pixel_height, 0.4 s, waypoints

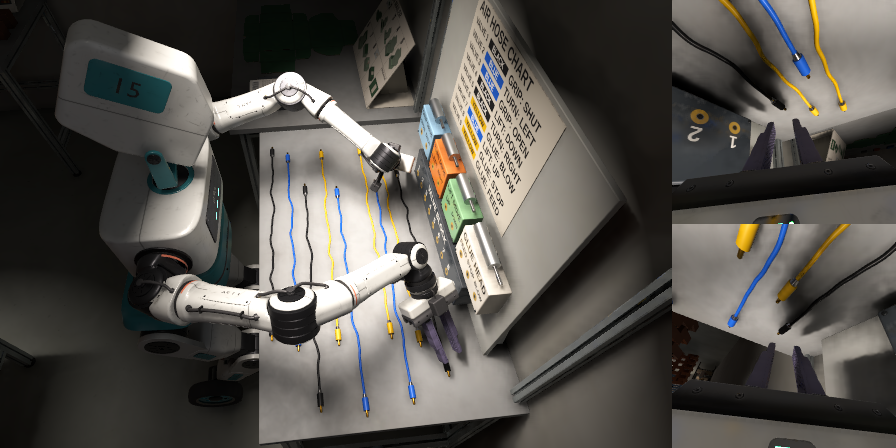R 265 970 323, 40 72 -57, 82 0 57, 33. L 194 974 939, 26 71 65, -93 0 37, 33. Base. Camera 1037, 0 82 58, 100 0 0

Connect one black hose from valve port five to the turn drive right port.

R445359015499501499500 L396172016500500500500 B500500500
